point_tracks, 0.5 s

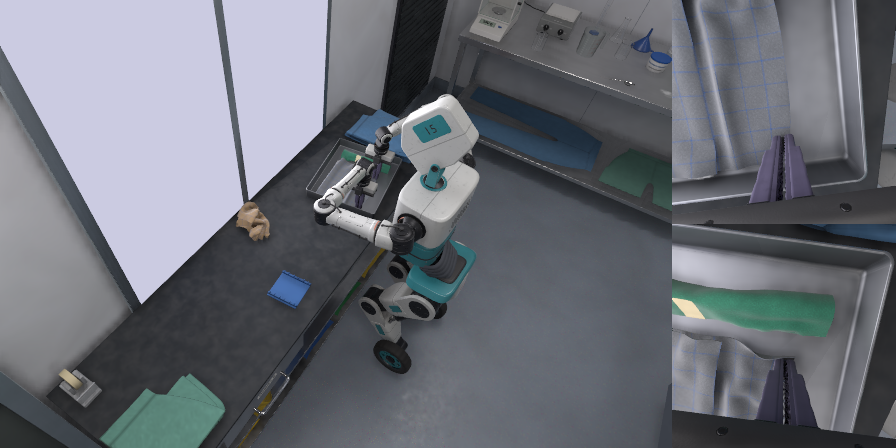R 192 -233 2279, -7 62 78, 91 37 -20, 3. L 103 -80 2150, -7 61 79, 91 36 -20, 5. Base. Camera 1639, 6 -62 -78
0: (378.3, 157.0, 2.185)
1: (372.5, 174.2, 2.281)
2: (376.9, 175.8, 2.276)
10: (360.4, 187.9, 2.056)
11: (360.0, 206.5, 2.148)
12: (355.1, 204.6, 2.152)
base: (0.000, 0.000, 0.000)

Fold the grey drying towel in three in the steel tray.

0: (378.1, 157.6, 2.188)
1: (372.1, 174.6, 2.285)
2: (377.2, 176.5, 2.279)
10: (359.9, 188.5, 2.060)
11: (360.2, 207.3, 2.150)
12: (354.2, 205.0, 2.157)
